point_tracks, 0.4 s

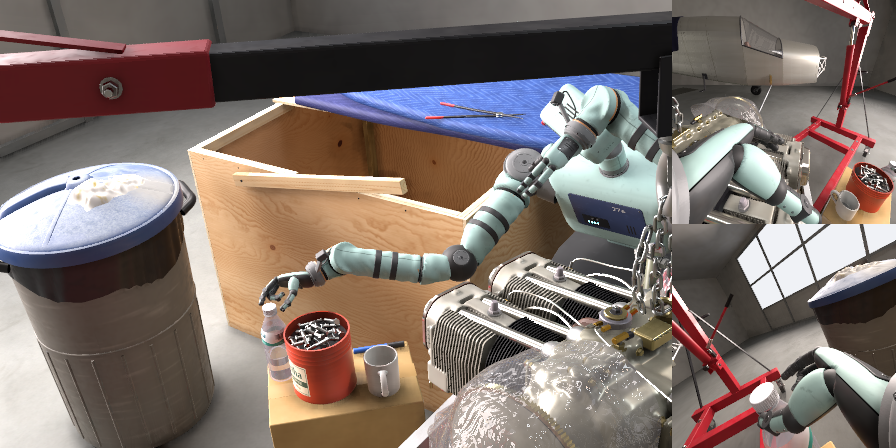R -151 192 1996, -45 73 -51, -84 -16 51, 32, tips 12 9 104, 13 70 105, 5 37 62. L 380 -89 1655, -56 56 61, 36 -49 79, 81, tips 13 10 103, 18 -89 104, 3 -89 105. Camera 1873, -13 -87 -48
0: (295.5, 265.2, 2.058)
1: (280.6, 305.5, 1.982)
2: (263.0, 301.0, 2.009)
3: (0.012, 0.009, 0.104)
4: (0.013, 0.070, 0.105)
5: (0.005, 0.037, 0.062)
10: (571.3, 140.2, 1.582)
11: (531.4, 166.7, 1.694)
12: (522.1, 189.6, 1.615)
13: (0.013, 0.010, 0.103)
14: (0.018, -0.089, 0.104)
15: (0.003, -0.089, 0.105)

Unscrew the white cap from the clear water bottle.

0: (291.0, 271.1, 2.041)
1: (273.9, 311.5, 1.969)
2: (259.7, 307.7, 1.990)
3: (0.012, 0.016, 0.104)
4: (0.013, 0.063, 0.105)
10: (571.3, 140.2, 1.582)
11: (531.3, 166.7, 1.695)
12: (522.1, 189.6, 1.615)
